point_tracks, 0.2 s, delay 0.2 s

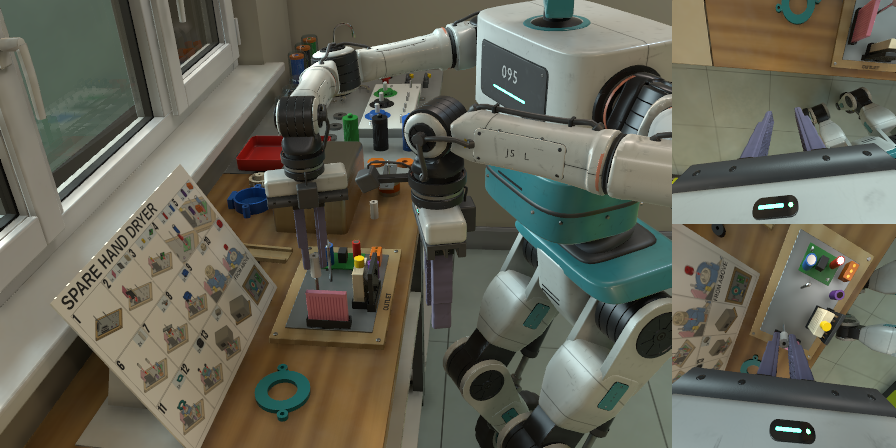R -37 60 1173, 8 87 50, 99 -12 5, 16. L 137 112 925, 8 87 49, -4 -49 87, 40. Base. Camera 764, -8 -86 -50
0: (306.6, 196.2, 1.114)
1: (303.0, 259.7, 1.172)
2: (323.9, 257.2, 1.174)
10: (436.6, 229.3, 0.866)
11: (433.6, 293.2, 0.951)
12: (441.1, 320.1, 0.899)
base: (0.000, 0.000, 0.000)

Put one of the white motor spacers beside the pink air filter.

0: (306.8, 199.6, 1.117)
1: (307.8, 262.1, 1.176)
2: (319.5, 260.9, 1.177)
10: (436.6, 229.3, 0.866)
11: (433.6, 293.2, 0.951)
12: (441.1, 320.0, 0.899)
